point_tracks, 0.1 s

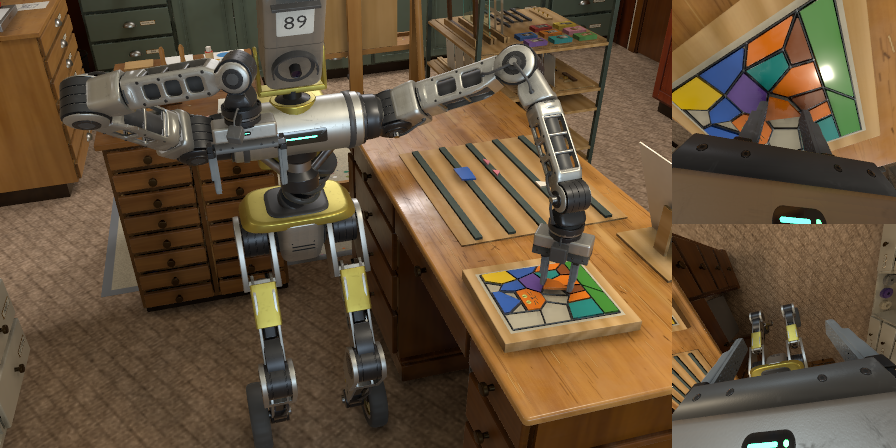R -156 -79 1213, 5 84 54, -98 16 -16, 110. L 468 122 1394, 5 84 53, 87 23 -44, 45. Base. Camera 931, -5 -84 -54
0: (242.1, 120.1, 1.148)
1: (285.1, 175.2, 1.223)
2: (214.9, 185.6, 1.203)
10: (563.7, 233.4, 1.330)
11: (571.8, 284.8, 1.380)
12: (540.6, 276.7, 1.409)
base: (0.000, 0.000, 0.000)

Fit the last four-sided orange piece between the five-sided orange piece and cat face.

10: (563.2, 236.1, 1.333)
11: (570.5, 287.2, 1.383)
12: (540.8, 279.3, 1.411)
